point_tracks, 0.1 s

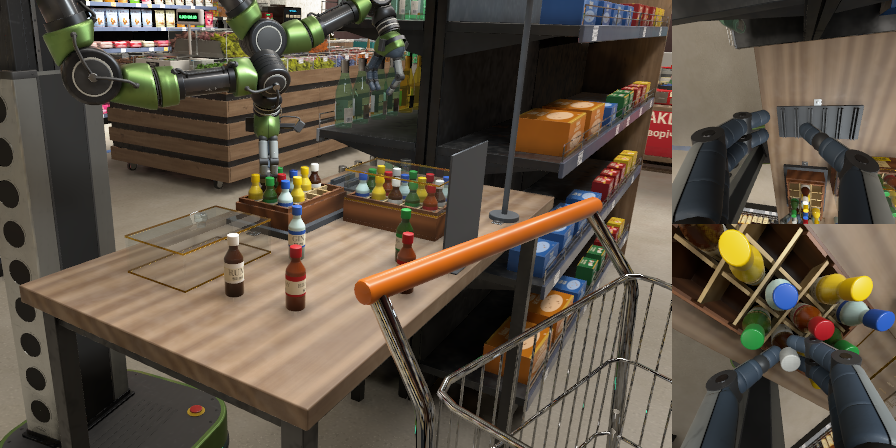R -155 -106 1369, 0 98 19, 21 19 -96, 5, tips 0 -10 145, 12 12 146, -12 12 146. L 129 -380 1694, -15 90 42, 73 38 -57, 32, tips 0 26 145, 12 -24 147, -12 -24 147. Base. Camera 1283, 3 -95 -32
0: (265.4, 122.0, 1.346)
1: (265.8, 175.2, 1.381)
2: (266.9, 176.5, 1.357)
3: (0.000, -0.010, 0.145)
4: (0.012, 0.012, 0.146)
5: (-0.012, 0.012, 0.146)
10: (389.3, 42.7, 1.644)
11: (388.7, 89.0, 1.679)
12: (374.2, 84.3, 1.709)
13: (0.000, 0.026, 0.145)
14: (0.012, -0.024, 0.147)
15: (-0.012, -0.024, 0.147)
base: (0.000, 0.000, 0.000)

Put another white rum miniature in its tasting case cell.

0: (265.1, 123.2, 1.346)
1: (265.4, 176.3, 1.383)
2: (266.6, 177.8, 1.357)
3: (0.000, -0.012, 0.145)
4: (0.012, 0.013, 0.146)
5: (-0.012, 0.013, 0.146)
10: (389.4, 42.7, 1.644)
11: (388.8, 89.1, 1.679)
12: (374.3, 84.3, 1.709)
14: (0.012, -0.025, 0.147)
